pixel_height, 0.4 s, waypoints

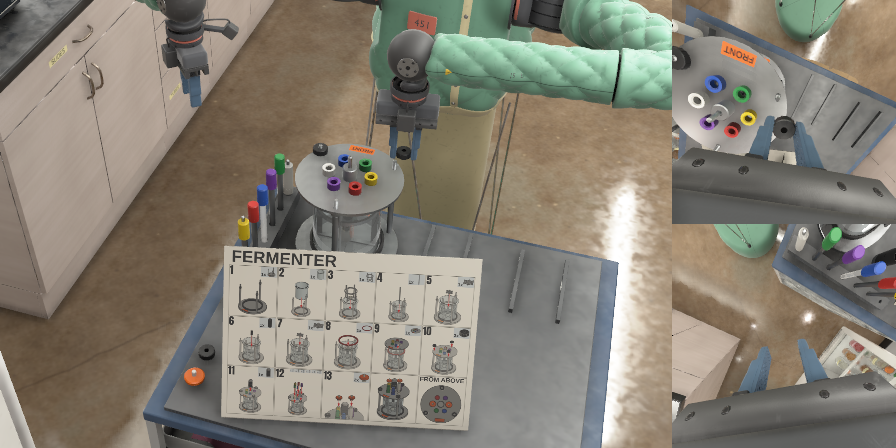R -257 1015 1453, 0 100 0, 41 0 -91, 39. L 152 1048 1327, 0 100 -1, 99 0 -13, 28. Base. Camera 1304, 2 68 73, 100 -2 0

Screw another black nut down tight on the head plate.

R191093290 L395149241501488501472 B500500500
